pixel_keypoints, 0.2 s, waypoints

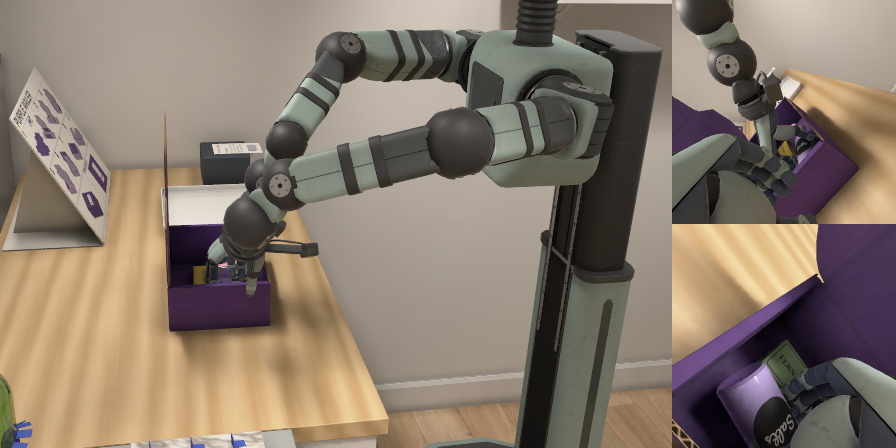R -171 111 1508, 21 88 43, -96 26 -8, 38, tips 14 9 105, 17 62 105, 3 57 102, -10 62 102. L -132 86 1330, -7 82 57, 19 57 -80, 26, tips 12 -20 104, 17 -59 105, 4 -58 105, -10 -59 102. Base. Camera 1530, 3 -92 -39

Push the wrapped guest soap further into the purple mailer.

R382511504423591504383610503t499497499i500509500m500516503r500510500 L413487500414599498410568501t500500500i500500500m500501500r500500500 B500500500
